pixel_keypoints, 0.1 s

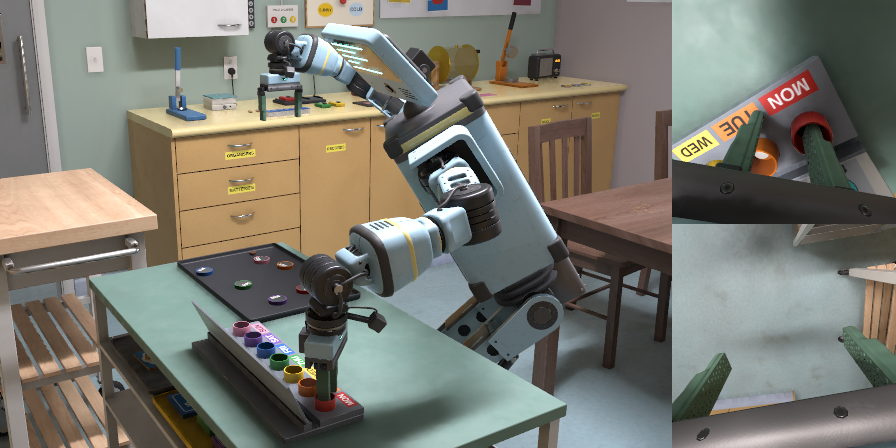R -163 -322 2298, -1 96 29, -80 17 -57, 110. L -14 287 1330, 1 95 32, -23 32 -92, 40. Base. Camera 702, 0 -96 -29

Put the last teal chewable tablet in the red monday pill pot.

R443275500 L489654500485764498495734502 B500500500
